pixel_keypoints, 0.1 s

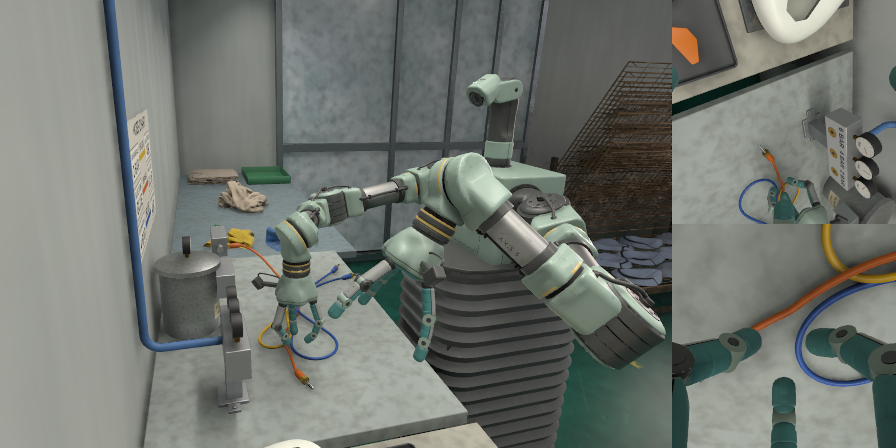R -89 248 1042, -3 96 29, 70 -19 69, 36, tips 0 -26 146, 22 13 146, -23 13 146. L 57 143 699, -51 85 15, -68 -29 -67, 142, tips 0 82 147, 71 -41 147, -71 -41 147. Base. Camera 608, 3 -96 -29

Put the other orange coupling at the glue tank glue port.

R463569459453652463471641458t500503499i497498500m504498499 L580540500 B500500500
